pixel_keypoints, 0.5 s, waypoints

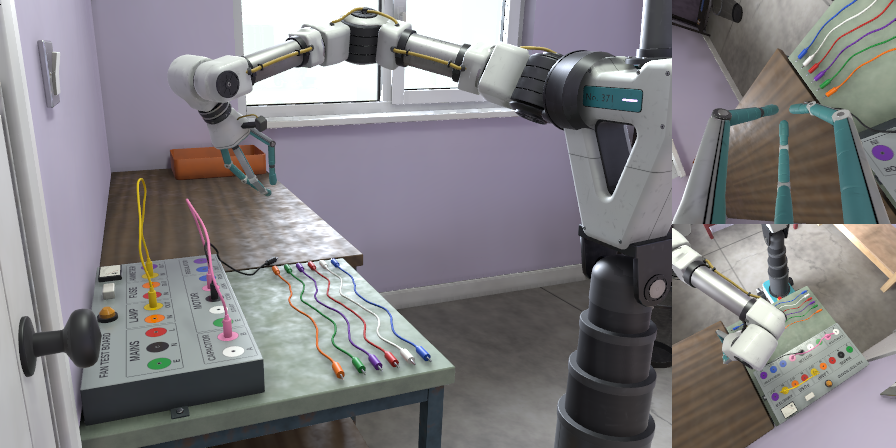R -151 -82 1270, 37 63 68, -69 68 -25, 20, tips 0 -16 199, 14 8 200, -15 8 200. Base. Camera 474, -1 -96 -29

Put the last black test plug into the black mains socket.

R399505535435526540427553539t500499500i500500500m500500500 B500500500
